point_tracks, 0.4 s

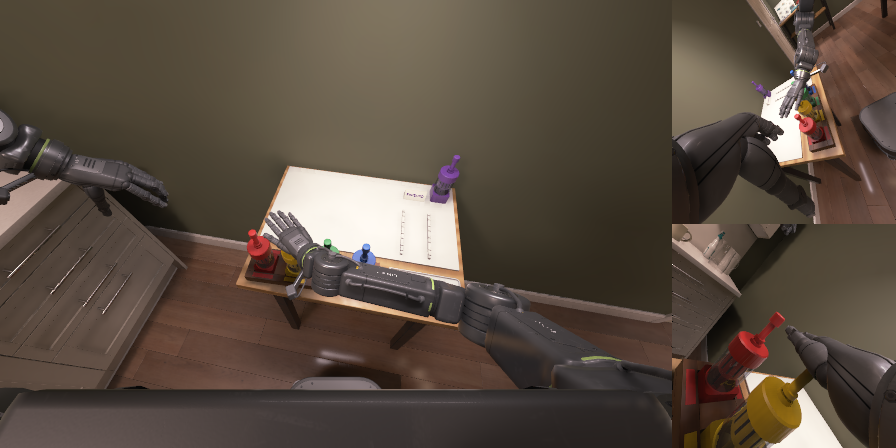R -127 57 669, -30 20 93, -54 -84 1, 25, tips 47 87 63, 22 121 81, 4 129 85, -15 122 82, -33 103 72. L -389 -33 499, -1 57 82, -97 21 -15, 81, tips 13 10 103, 18 -89 104, 3 -90 105, -11 -90 102, -24 -88 86. Base. Head 0 55. Camera 1559, 0 -57 -82
0: (292.4, 238.6, 0.557)
1: (290.5, 252.4, 0.668)
2: (281.2, 237.9, 0.669)
3: (0.047, 0.087, 0.063)
4: (0.022, 0.121, 0.081)
5: (0.004, 0.129, 0.085)
6: (-0.015, 0.122, 0.082)
7: (-0.033, 0.103, 0.072)
10: (84.8, 157.7, 0.400)
11: (105.2, 211.2, 0.491)
12: (161.6, 200.8, 0.507)
13: (0.013, 0.010, 0.103)
14: (0.018, -0.089, 0.104)
15: (0.003, -0.090, 0.105)
16: (-0.011, -0.090, 0.102)
17: (-0.024, -0.088, 0.086)
base: (0.000, 0.000, 0.000)
head: (0.000, 0.960)

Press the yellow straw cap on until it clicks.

0: (292.1, 234.8, 0.549)
1: (290.3, 249.6, 0.661)
2: (280.9, 234.8, 0.661)
4: (0.022, 0.120, 0.081)
6: (-0.015, 0.121, 0.082)
7: (-0.034, 0.104, 0.070)
10: (86.1, 156.9, 0.403)
11: (106.1, 210.4, 0.494)
12: (162.2, 200.0, 0.510)
